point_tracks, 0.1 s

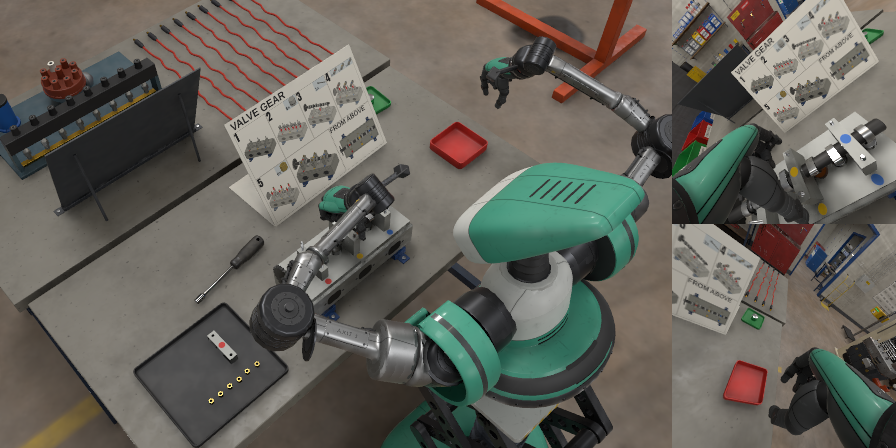R 385 -313 1678, 2 61 79, -43 -71 56, 22, tips 15 21 124, 16 72 125, 6 44 74, -10 40 66, -21 39 60. L 19 -7 1539, 2 61 79, 69 56 -45, 68, tips 15 10 124, 15 -103 125, 6 -43 74, -10 -40 66, -22 -39 60. Base. Camera 1404, -2 -61 -80
0: (499.5, 57.0, 1.583)
1: (496.1, 101.3, 1.667)
2: (486.5, 90.9, 1.690)
3: (0.015, 0.021, 0.124)
4: (0.016, 0.072, 0.125)
5: (0.006, 0.044, 0.074)
6: (-0.010, 0.040, 0.066)
7: (-0.021, 0.039, 0.060)
10: (342.7, 185.1, 1.444)
11: (357.2, 230.9, 1.519)
12: (330.1, 209.0, 1.559)
13: (0.015, 0.010, 0.124)
14: (0.015, -0.103, 0.125)
15: (0.006, -0.043, 0.074)
16: (-0.010, -0.040, 0.066)
17: (-0.022, -0.039, 0.060)
base: (0.000, 0.000, 0.000)

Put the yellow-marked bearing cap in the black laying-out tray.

0: (499.4, 57.0, 1.583)
1: (496.0, 101.3, 1.667)
2: (486.4, 90.9, 1.690)
4: (0.016, 0.073, 0.125)
10: (342.4, 186.3, 1.447)
11: (356.8, 231.9, 1.523)
12: (329.9, 210.1, 1.562)
17: (-0.021, -0.039, 0.060)
